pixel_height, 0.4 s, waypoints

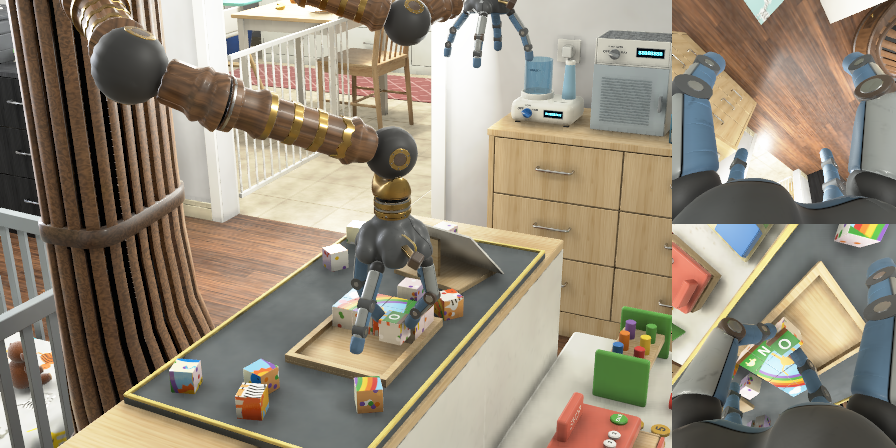R 71 720 1380, 0 100 -1, -87 1 49, 36, tips 0 -28 179, 132 0 168, 0 28 179, -132 0 168. L 384 511 2456, 0 100 0, -39 0 -92, 195, tips 0 110 179, 110 0 179, 0 -110 179, -110 0 179. Base. Camera 801, -1 37 93, 100 4 0

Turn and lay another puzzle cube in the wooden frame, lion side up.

R399322064500500500485t500503499i500500500m500494498r500500500 L487052289500500500500 B500500500
